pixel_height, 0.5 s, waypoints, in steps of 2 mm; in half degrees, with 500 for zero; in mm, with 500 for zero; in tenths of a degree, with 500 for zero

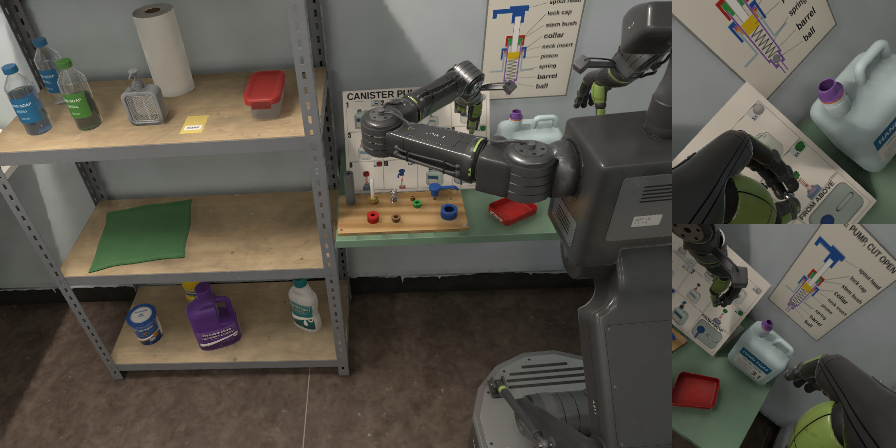R 513 663 1096, 0 100 0, -4 0 100, 96, tips 15 -12 123, 21 106 124, 4 106 125, -13 107 122, -28 104 102. L 306 812 1326, 0 100 0, -29 0 -96, 4, tips 16 -37 124, 23 -55 125, 6 -56 125, -10 -43 56, -22 -42 51. Base. Camera 1742, -6 65 76, 100 9 0

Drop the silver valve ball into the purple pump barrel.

R589115539500500500500t500500500 L508104483500477500496t500495499i500501500m500504498r501501501l501500501
